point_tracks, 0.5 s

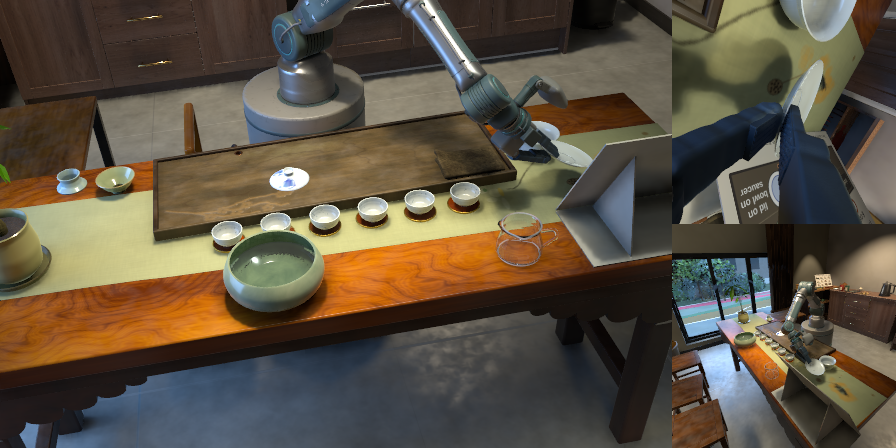R 472 -157 1628, 70 37 61, 62 -74 -26, 4. Base. Camera 977, -6 -79 -61
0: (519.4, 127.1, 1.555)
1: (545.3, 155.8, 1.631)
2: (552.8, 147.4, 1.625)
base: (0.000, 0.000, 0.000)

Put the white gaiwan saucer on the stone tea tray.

0: (496.4, 138.1, 1.469)
1: (516.3, 160.4, 1.564)
2: (521.2, 152.2, 1.562)
